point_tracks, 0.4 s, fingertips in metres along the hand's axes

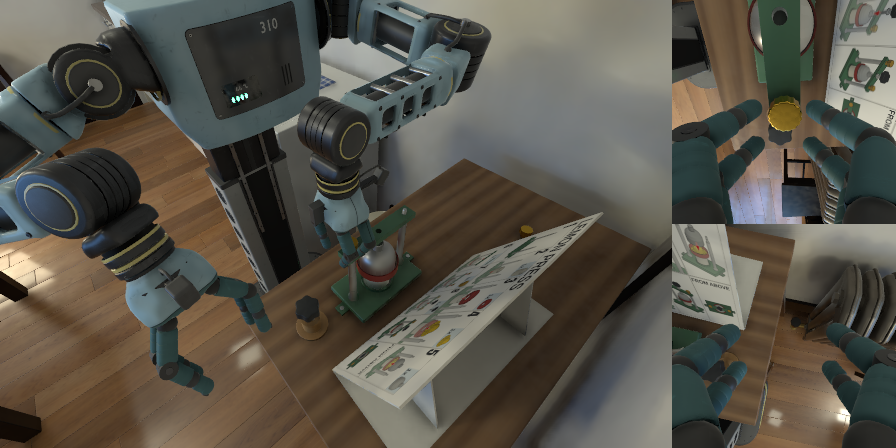R -129 146 369, 46 80 40, -62 60 -50, 69, tips 19 -43 131, 19 42 131, -19 43 131, -19 -42 131. L 13 38 533, 7 68 73, 58 57 -58, 35, tips 19 25 131, 19 -26 131, -19 -25 131, -19 25 131. Base. Camera 620, -7 -68 -73
0: (158.8, 271.5, 0.322)
1: (255.1, 317.0, 0.392)
2: (195.5, 377.0, 0.347)
3 thumb: (0.019, -0.043, 0.131)
4 index: (0.019, 0.042, 0.131)
5 middle: (-0.019, 0.043, 0.131)
6 ring: (-0.019, -0.042, 0.131)
10: (338.1, 192.8, 0.445)
11: (352.2, 254.8, 0.517)
12: (333.4, 235.4, 0.549)
13 thumb: (0.019, 0.025, 0.131)
14 index: (0.019, -0.026, 0.131)
15 middle: (-0.019, -0.025, 0.131)
16 ring: (-0.019, 0.025, 0.131)
base: (0.000, 0.000, 0.000)

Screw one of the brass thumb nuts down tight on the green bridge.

0: (158.9, 271.4, 0.322)
1: (255.1, 317.0, 0.392)
2: (195.5, 376.9, 0.347)
4 index: (0.019, 0.043, 0.131)
6 ring: (-0.019, -0.043, 0.131)
10: (340.9, 197.1, 0.438)
11: (357.0, 252.8, 0.519)
12: (333.1, 245.4, 0.533)
13 thumb: (0.019, 0.019, 0.131)
14 index: (0.019, -0.020, 0.131)
15 middle: (-0.019, -0.017, 0.131)
16 ring: (-0.019, 0.019, 0.131)
